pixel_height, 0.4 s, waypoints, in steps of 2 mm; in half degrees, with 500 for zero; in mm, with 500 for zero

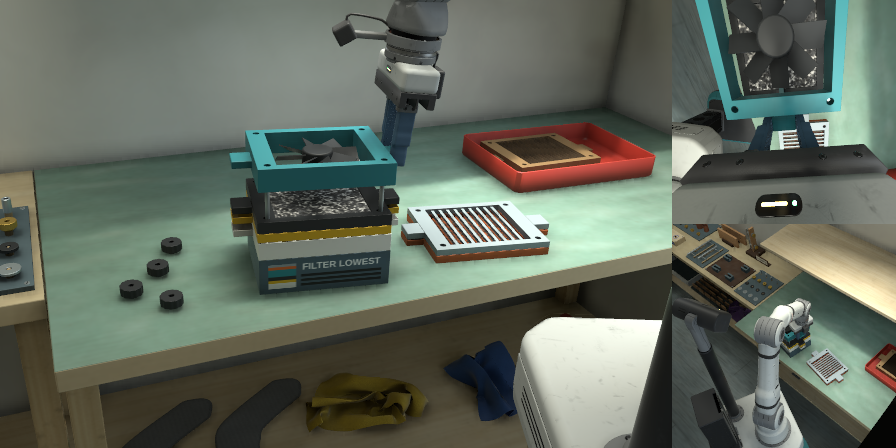R 84 340 902, -11 99 -3, -21 1 98, 32. Camera 1302, 1 45 90, 100 -3 0

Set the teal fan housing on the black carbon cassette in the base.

R390176462501500500516
